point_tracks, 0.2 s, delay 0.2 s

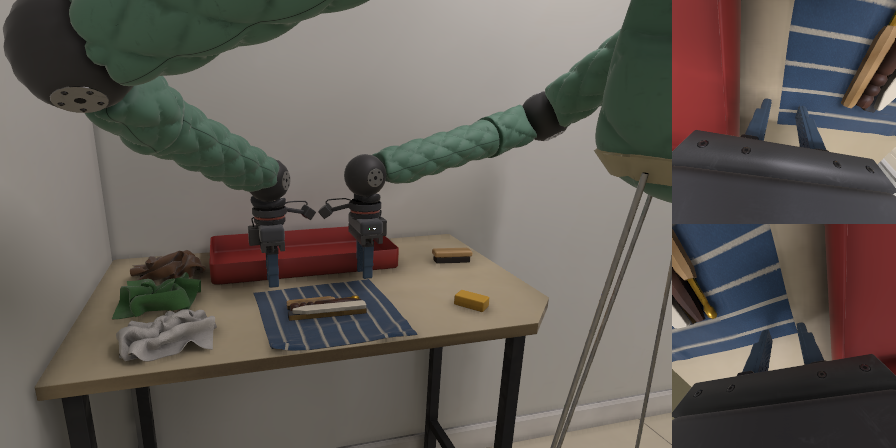R 63 100 1035, 1 97 24, -21 -24 95, 36. L -134 113 992, 1 97 24, 21 24 -95, 36. Base. Camera 417, 0 -96 -28
0: (363.9, 215.3, 1.006)
1: (367.1, 272.6, 1.009)
2: (360.3, 264.3, 1.062)
10: (269.0, 221.5, 0.962)
11: (272.9, 281.3, 0.965)
12: (270.6, 272.2, 1.018)
base: (0.000, 0.000, 0.000)

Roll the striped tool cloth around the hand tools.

0: (361.2, 217.4, 1.007)
1: (364.8, 274.6, 1.010)
2: (357.5, 266.2, 1.062)
10: (267.9, 223.6, 0.961)
11: (271.7, 283.6, 0.964)
12: (268.9, 274.4, 1.016)
